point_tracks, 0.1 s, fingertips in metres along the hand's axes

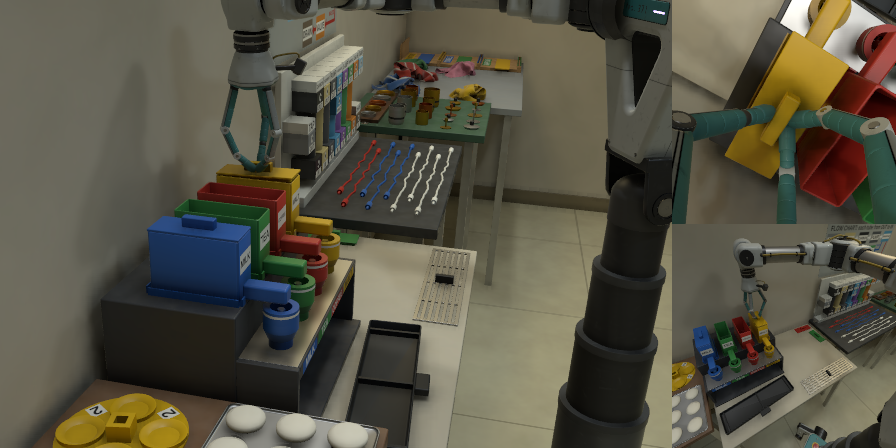R -139 -103 1349, 0 92 40, -23 39 -89, 8, tips 0 -15 199, 5 7 198, -5 7 198. Base. Camera 742, 3 -93 -37
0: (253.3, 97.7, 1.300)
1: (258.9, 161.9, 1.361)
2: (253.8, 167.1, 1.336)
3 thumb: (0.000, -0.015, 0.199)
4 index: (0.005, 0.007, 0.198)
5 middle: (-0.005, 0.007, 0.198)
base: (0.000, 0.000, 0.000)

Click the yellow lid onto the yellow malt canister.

0: (253.0, 99.6, 1.302)
1: (257.9, 164.3, 1.359)
2: (254.3, 168.0, 1.342)
3 thumb: (0.000, 0.004, 0.193)
4 index: (-0.008, -0.007, 0.191)
5 middle: (0.008, -0.005, 0.191)
